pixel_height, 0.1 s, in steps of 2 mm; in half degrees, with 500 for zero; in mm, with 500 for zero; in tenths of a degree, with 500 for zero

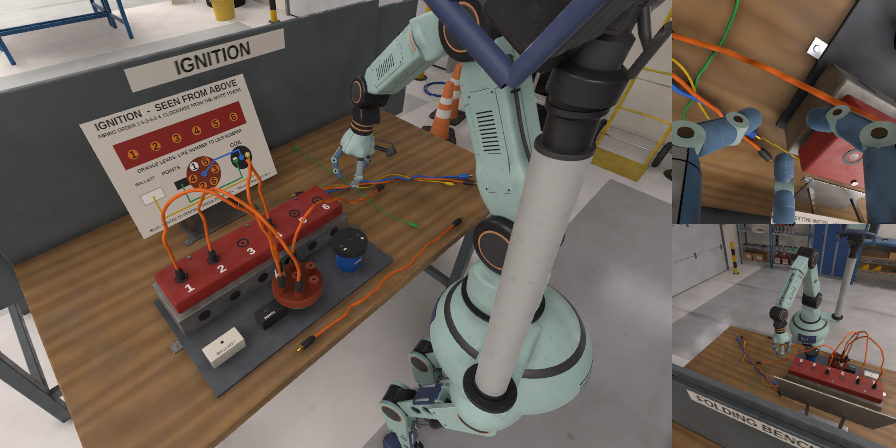R 46 639 855, -15 99 -2, -74 -13 -66, 43, tips 0 -30 147, 26 15 146, -26 15 147. Base. Camera 1621, 0 69 72, 100 -1 0

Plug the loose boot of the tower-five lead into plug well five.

R352170483503495494499t500500500i500500500m500500500 B500500500
